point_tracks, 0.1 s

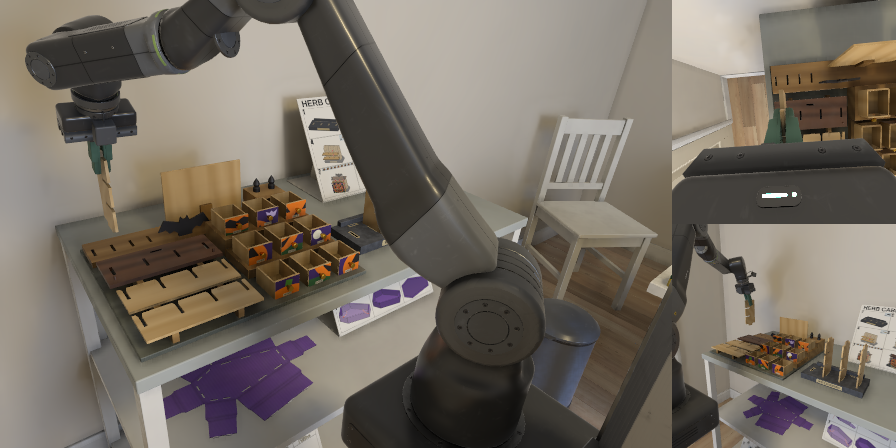R -421 -105 824, -28 70 66, 78 -23 58, 4. Base. Camera 547, 7 -89 -45
0: (96.0, 106.5, 0.745)
1: (92.9, 165.4, 0.817)
2: (107.6, 163.3, 0.831)
base: (0.000, 0.000, 0.000)

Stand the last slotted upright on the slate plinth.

0: (131.6, 102.6, 0.758)
1: (126.9, 160.9, 0.831)
2: (138.3, 159.2, 0.843)
